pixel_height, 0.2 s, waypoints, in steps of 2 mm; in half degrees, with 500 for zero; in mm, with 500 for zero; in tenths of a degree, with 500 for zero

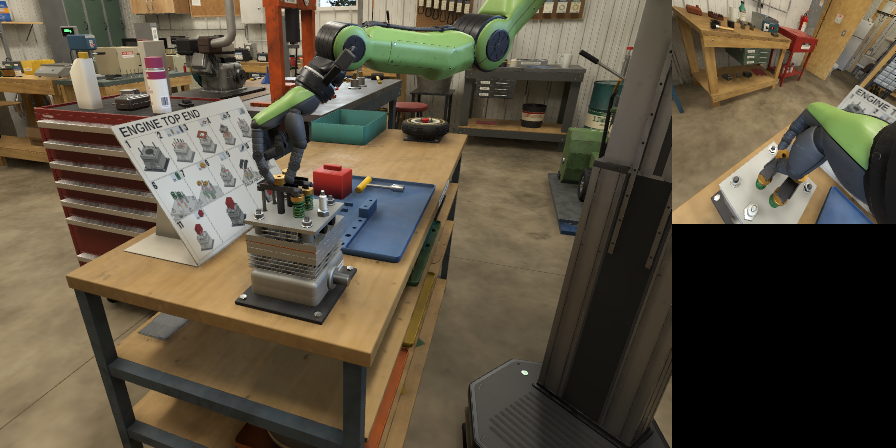R -91 205 633, 1 97 -25, -100 0 -6, 6, tips 15 31 124, 18 60 125, 6 45 62, -10 43 56. Base. Camera 1240, 0 42 91, 100 1 0

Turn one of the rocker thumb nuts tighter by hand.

R278175517500500500494t507520493i501481492m500500500r500499500 B500500500
